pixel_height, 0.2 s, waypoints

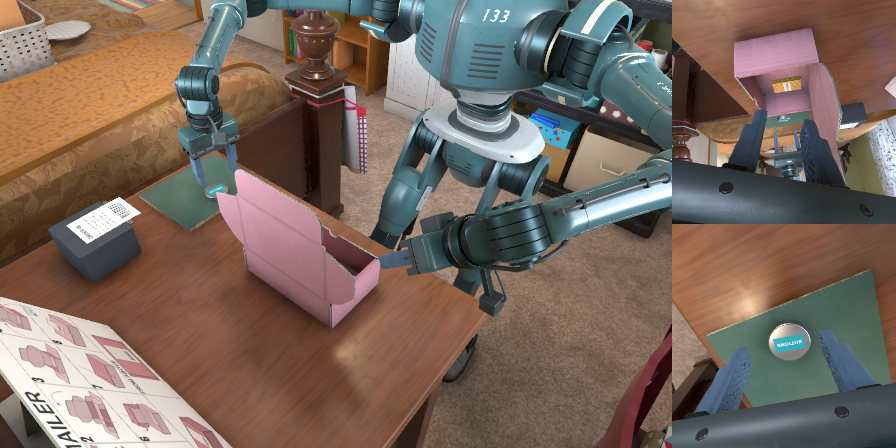R -252 640 849, 1 100 2, -76 2 -65, 67. L 95 533 499, -54 71 46, -81 -27 -52, 33. Base. Camera 724, 0 68 73, 100 0 0

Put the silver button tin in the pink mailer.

R212169077500482500500 L397258190 B500500500
